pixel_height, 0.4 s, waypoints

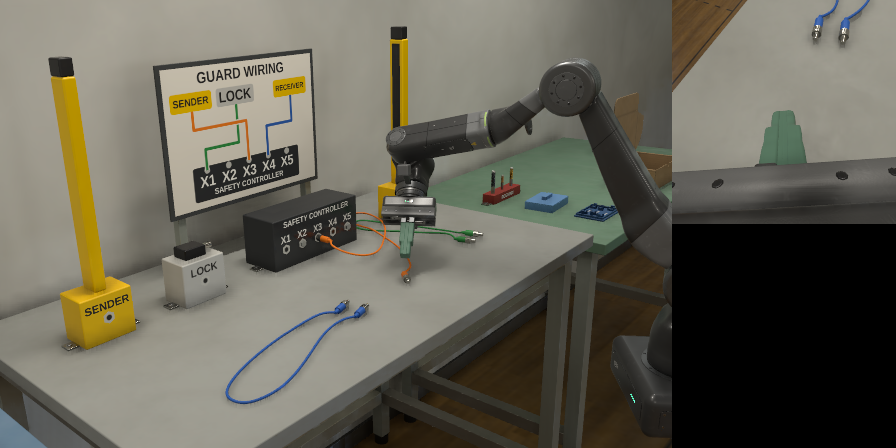R 126 506 1350, -16 67 -73, -98 0 21, 0. Base. Camera 569, -1 31 95, 100 3 0

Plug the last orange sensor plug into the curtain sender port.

R402251056500486500529 B500500500
